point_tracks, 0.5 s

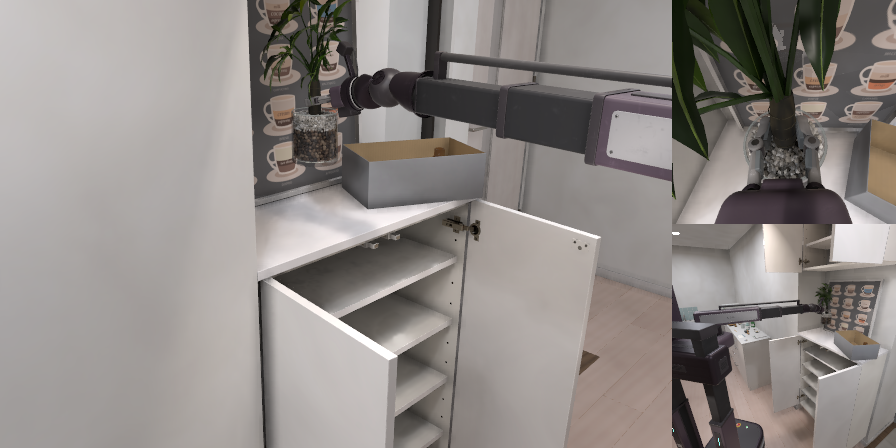R -43 -260 1337, -73 0 68, 66 -25 71, 25. Camera 483, 1 -94 -34
0: (357.7, 92.2, 1.256)
1: (307.4, 101.2, 1.322)
2: (321.9, 98.8, 1.353)

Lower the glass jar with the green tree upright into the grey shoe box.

0: (391.3, 87.3, 1.314)
1: (352.1, 94.1, 1.405)
2: (359.0, 93.4, 1.417)
